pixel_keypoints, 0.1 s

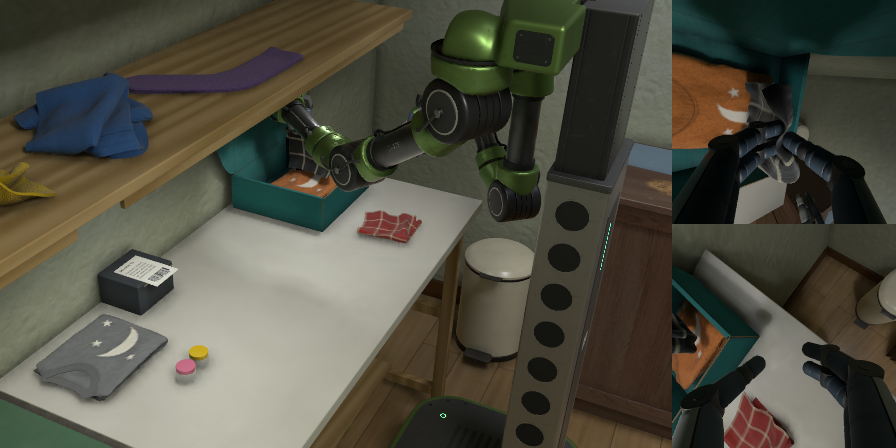R 196 -207 2223, -35 67 65, 91 9 40, 40, tips 0 -29 145, 12 28 147, -12 28 147. L -81 -260 2181, 19 52 84, 36 -83 43, 0, tips 0 7 142, 12 -9 146, -12 -8 145. Base. Camera 1040, 3 -87 -49

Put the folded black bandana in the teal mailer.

R589336500560383499581387501t500501500i500500500m500499500 L459313501469355500466363499t500486493i500514493m500515493 B500500500
